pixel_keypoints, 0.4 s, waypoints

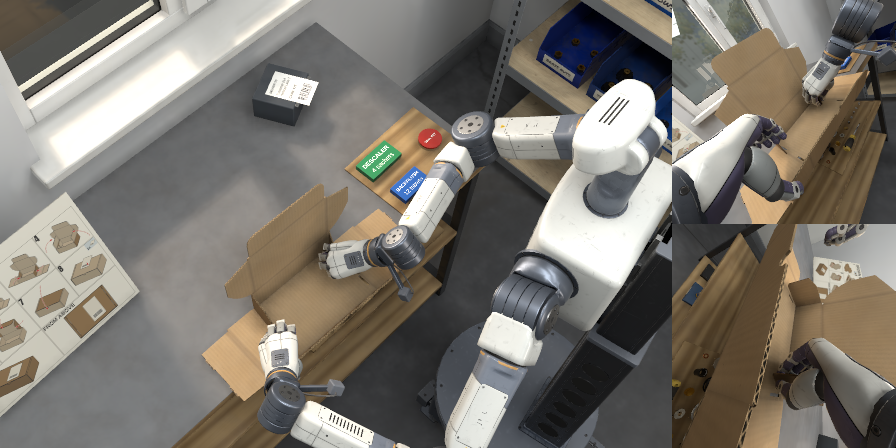R 2 89 1925, -23 -4 97, -92 32 -21, 0, tips 15 43 121, 22 54 124, 4 54 123, -12 54 120, -27 53 109. L -88 263 1735, 6 18 98, 16 97 -19, 69, tips 15 -4 124, 21 -89 125, 4 -89 125, -12 -89 122, -27 -90 109. Base. Camera 2538, 1 -49 -87

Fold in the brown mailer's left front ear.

R512567508504559508496563508t505530483i498482491m501492496r500498499l500499500 L448775495464782503454715489t500500500i500500500m500500500r500500500l500498499 B500500500
